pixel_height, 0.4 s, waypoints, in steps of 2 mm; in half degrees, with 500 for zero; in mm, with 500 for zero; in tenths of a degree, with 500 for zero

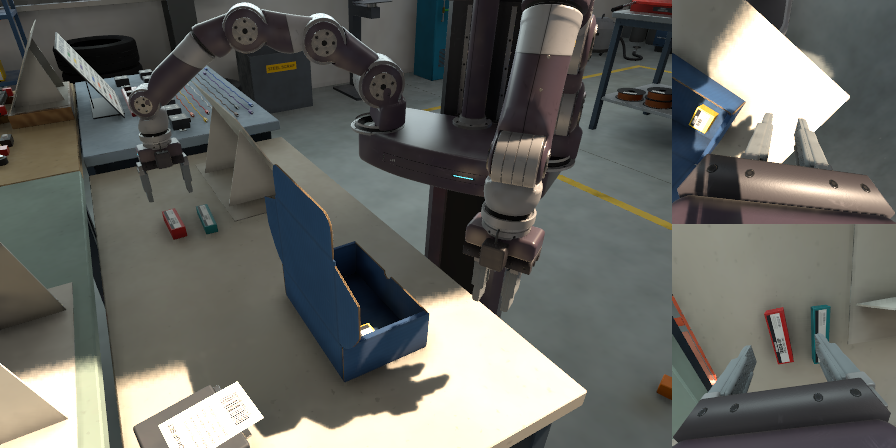R -426 507 1023, 1 100 0, 88 -1 48, 83. L 222 465 550, 0 100 1, 81 1 -59, 32. Base. Camera 1404, -2 52 86, 100 3 0

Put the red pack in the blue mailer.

R169204432500499500482 L491294470 B500500500
